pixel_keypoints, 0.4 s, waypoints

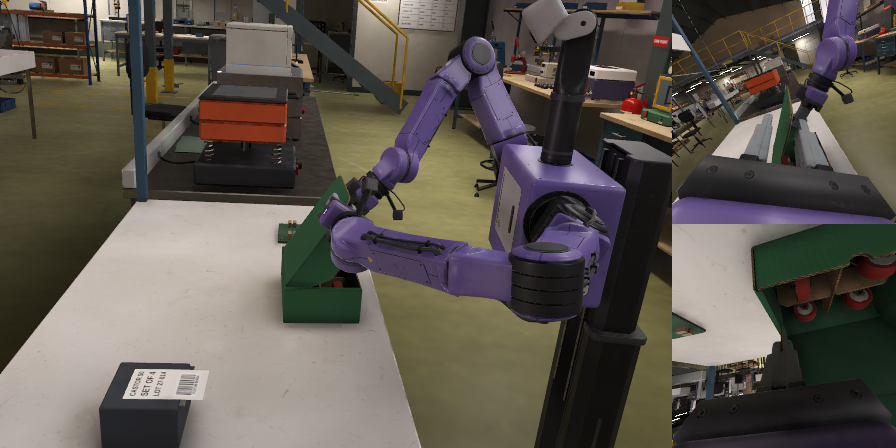R -11 0 1430, -74 64 17, 5 32 -95, 2. L 11 -34 1214, -10 -33 94, 81 52 27, 33. Base. Camera 626, 7 -94 -33

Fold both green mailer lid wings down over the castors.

R532450499493497497494501502 L511503502515483502494462502 B500500500
